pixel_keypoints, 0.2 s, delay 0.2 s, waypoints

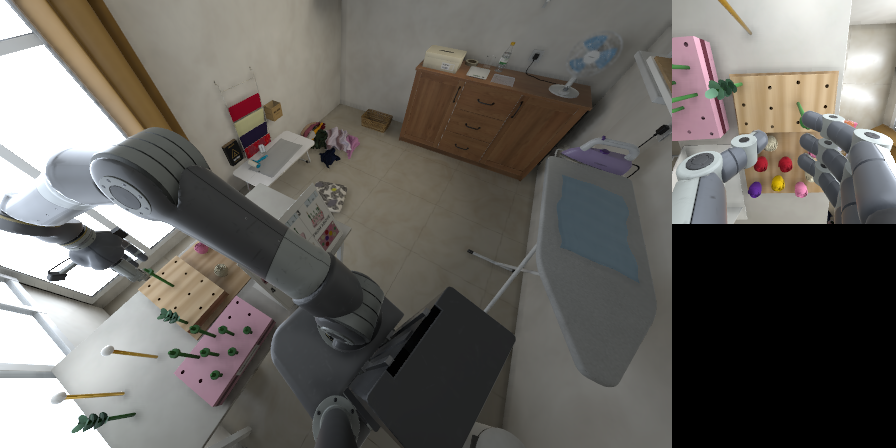R -606 138 682, 1 57 82, -81 -48 34, 39, tips 0 -32 176, 30 30 178, 0 30 179, -30 30 178. Base. Camera 1696, 0 -57 -82

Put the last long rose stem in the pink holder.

R274538584310572571300554573t500500500i500500500m500500500r500500500 B500500500
